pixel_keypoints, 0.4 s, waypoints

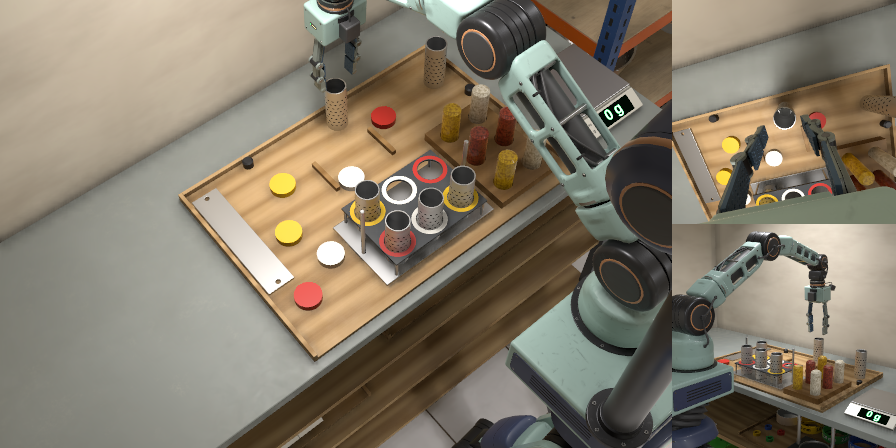R -1 -288 1548, 0 50 86, 79 -53 31, 60. Base. Camera 1286, -5 -56 -83

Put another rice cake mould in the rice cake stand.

R497206507481286507514257507 B500500500
